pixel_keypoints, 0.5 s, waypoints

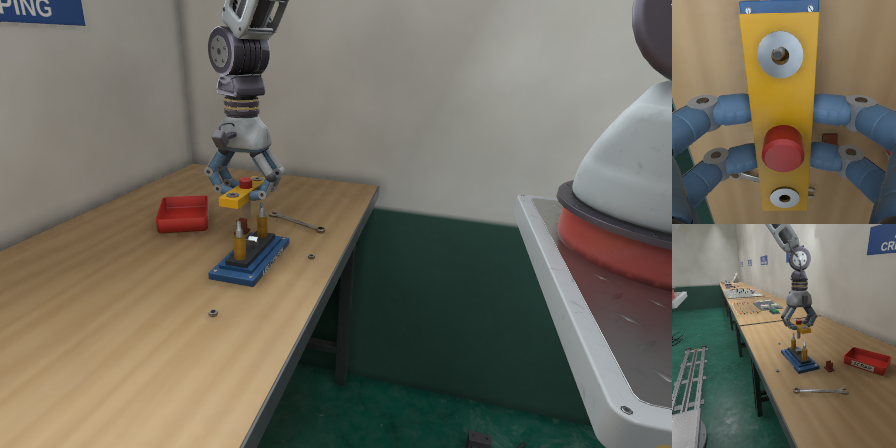R -169 -52 796, -4 92 40, -97 -13 21, 30, tips 19 -24 130, 18 22 130, -18 22 130, -18 -24 130. Base. Camera 416, 4 -92 -40

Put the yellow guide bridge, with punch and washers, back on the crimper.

R412381522423475523406472519t499514492i500477488m500476487r500523487 B500500500
